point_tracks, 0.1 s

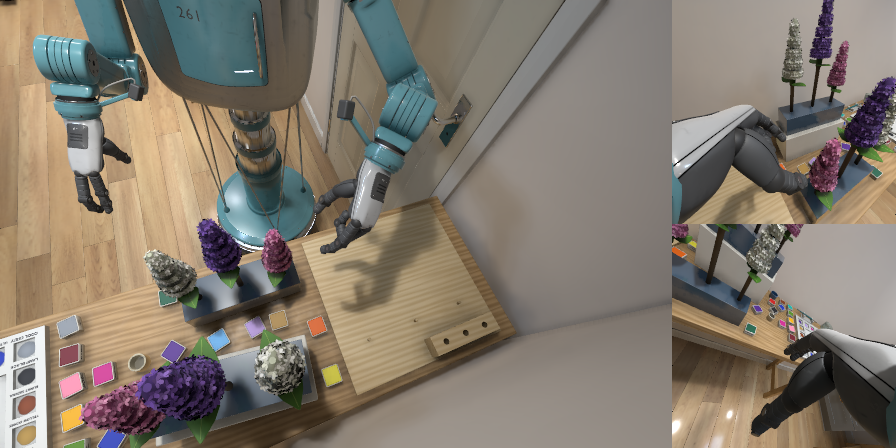R -442 -83 653, -10 44 89, -7 89 -45, 96, tips 15 -12 123, 21 106 124, 4 106 125. L -21 6 544, -70 42 57, -18 -89 42, 39, tips 15 -10 124, 15 -84 126, 6 -44 74. Base. Camera 761, 10 -44 -89
0: (78.2, 141.9, 0.546)
1: (124.9, 158.3, 0.679)
2: (103.3, 206.7, 0.627)
3: (0.015, -0.012, 0.123)
4: (0.021, 0.106, 0.124)
5: (0.004, 0.106, 0.125)
10: (378.4, 192.8, 0.475)
11: (319.4, 211.2, 0.557)
12: (325.4, 242.8, 0.532)
13: (0.015, -0.010, 0.124)
14: (0.015, -0.084, 0.126)
15: (0.006, -0.044, 0.074)
base: (0.000, 0.000, 0.000)

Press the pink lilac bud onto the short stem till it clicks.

done
